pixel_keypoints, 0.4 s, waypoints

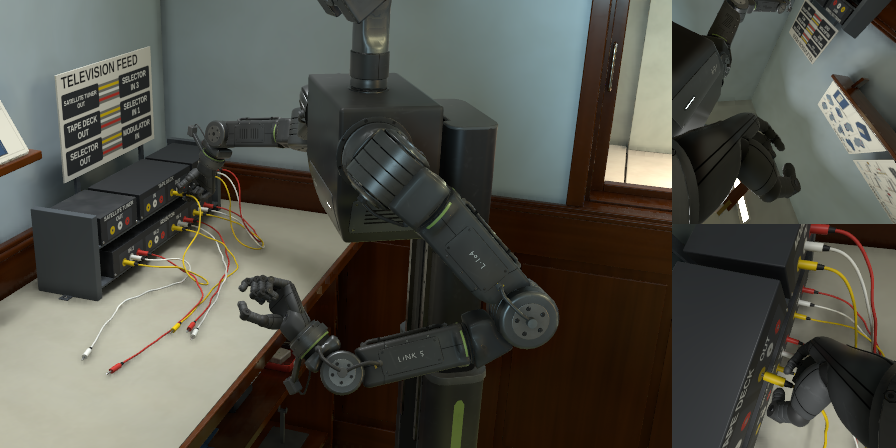R -392 -68 2248, -72 67 -17, 19 43 88, 12, tips 14 22 91, 14 57 92, 6 37 60, -8 34 54, -18 33 49. L -152 109 1383, -87 -33 -36, 1 73 -69, 11, tips 14 -23 91, 14 -56 92, 6 -37 63, -8 -34 56, -18 -33 50. Base. Camera 892, 3 -93 -36

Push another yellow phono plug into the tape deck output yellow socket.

R381412500343455501347462498t500501500i500499500m500500501r500500501l500500500 L471636499402615499404592499t500501500i500500500m500500500r500500499l501500499 B500500499
